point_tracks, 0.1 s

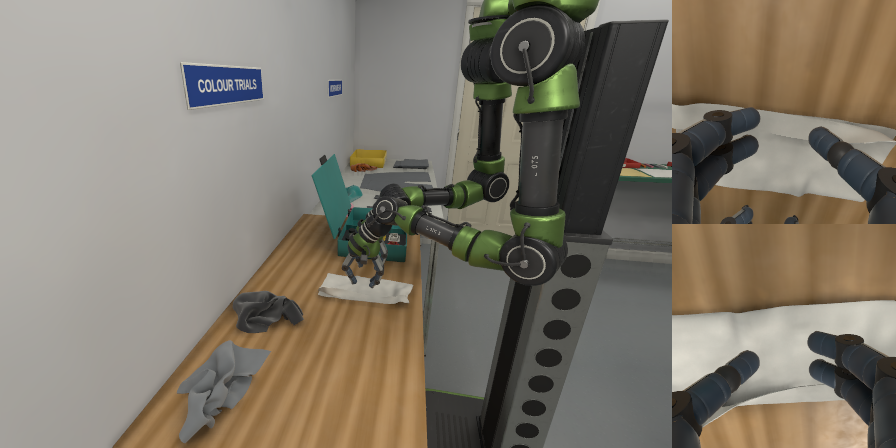R 108 131 1146, 0 94 34, 98 7 -20, 35, tips 0 -27 146, 12 25 146, -12 26 146. L 80 165 1021, 2 91 42, -99 -6 16, 36, tips 0 27 145, 12 -26 146, -12 -26 147. Base. Camera 1494, 0 -92 -38
0: (369.2, 228.6, 1.105)
1: (359.6, 261.9, 1.151)
2: (376.3, 263.5, 1.140)
3: (0.000, -0.027, 0.146)
4: (0.012, 0.025, 0.146)
5: (-0.012, 0.026, 0.146)
10: (363.0, 243.1, 0.970)
11: (352.8, 278.4, 1.025)
12: (371.8, 280.0, 1.016)
13: (0.000, 0.027, 0.145)
14: (0.012, -0.026, 0.146)
15: (-0.012, -0.026, 0.147)
base: (0.000, 0.000, 0.000)

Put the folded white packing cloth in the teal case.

0: (369.3, 228.6, 1.105)
1: (359.5, 261.9, 1.151)
2: (376.4, 263.5, 1.140)
4: (0.012, 0.026, 0.146)
10: (364.0, 243.6, 0.994)
11: (354.0, 277.8, 1.051)
12: (372.6, 279.6, 1.041)
